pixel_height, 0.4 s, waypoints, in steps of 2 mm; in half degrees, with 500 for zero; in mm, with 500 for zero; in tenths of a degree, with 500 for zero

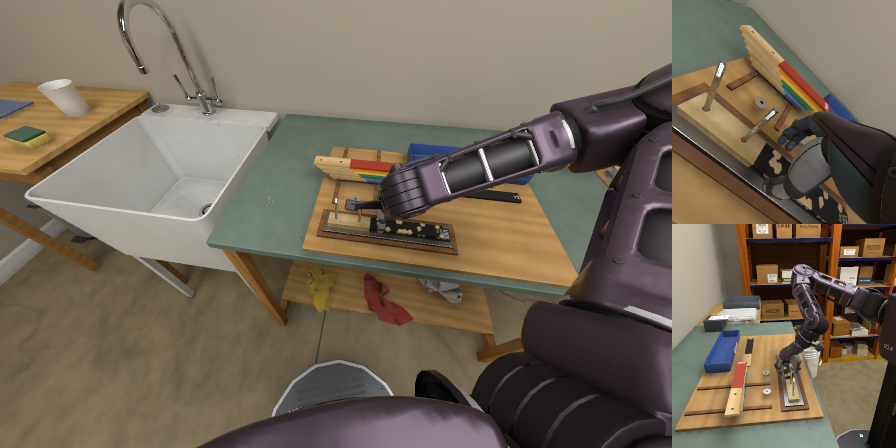R 104 403 331, 0 100 -1, 17 1 99, 45, tips 12 10 104, 20 68 105, 5 68 105, -8 34 56, -17 33 50. Base. Camera 1305, 0 79 62, 100 0 0

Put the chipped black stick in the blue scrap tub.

R379222445499501499498t500503500i500497500m500497500r500500500l500500499 B500500500
